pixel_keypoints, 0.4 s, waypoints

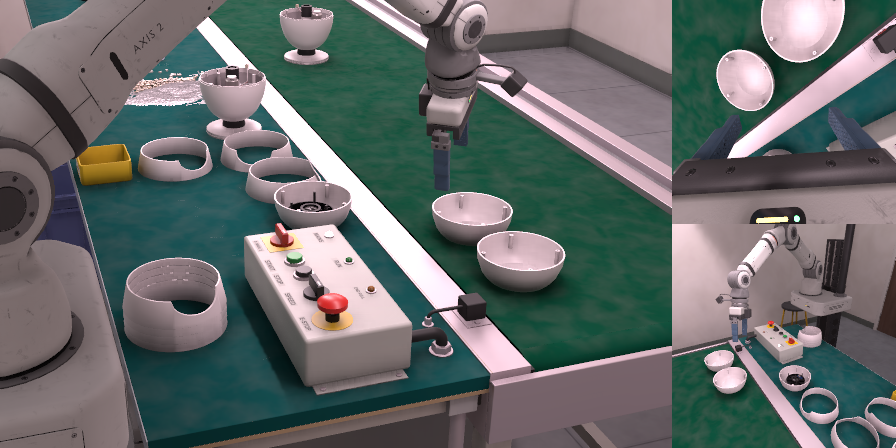R 168 -94 1445, 6 78 63, -32 61 -72, 104. Camera 1468, 1 -90 -43

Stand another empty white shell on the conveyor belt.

R615296500624366502602441498
